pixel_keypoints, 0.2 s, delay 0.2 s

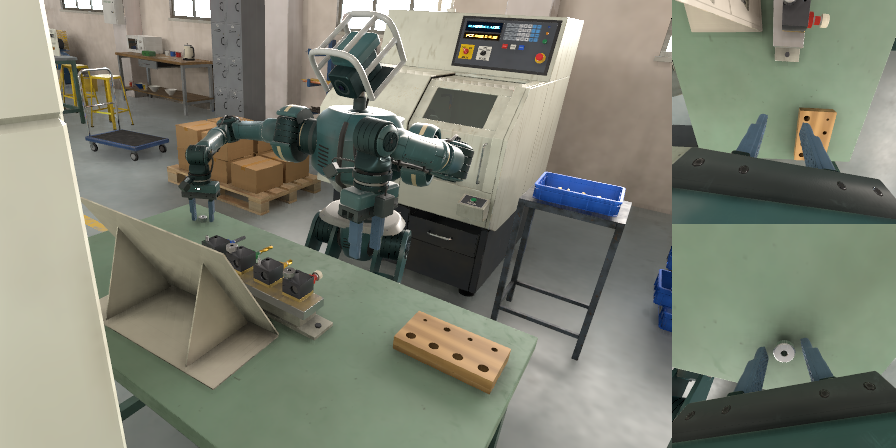R -436 -23 1486, -5 91 41, -100 -8 5, 47. L 55 43 853, -6 91 41, 71 -25 66, 46. Base. Camera 631, 6 -91 -41

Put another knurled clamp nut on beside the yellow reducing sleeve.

R364437500372489501362488500 B500500500
